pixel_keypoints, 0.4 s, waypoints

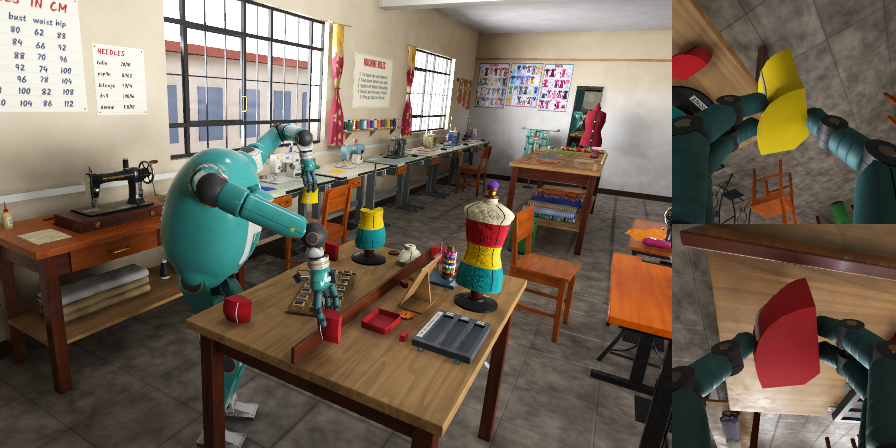R -24 258 1268, 15 97 20, 34 -24 91, 45, tips 0 -31 145, 12 29 146, -12 32 146. L -125 -165 2096, 5 90 44, -44 -37 82, 31, tips 0 24 145, 12 -21 146, -12 -26 146. Base. Camera 1492, 5 -96 -27

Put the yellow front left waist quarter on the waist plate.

R465521565463584568475578548t500516496i500489498m500486497 L470408500471443497473446503t500485496i500508498m500516495 B500500500
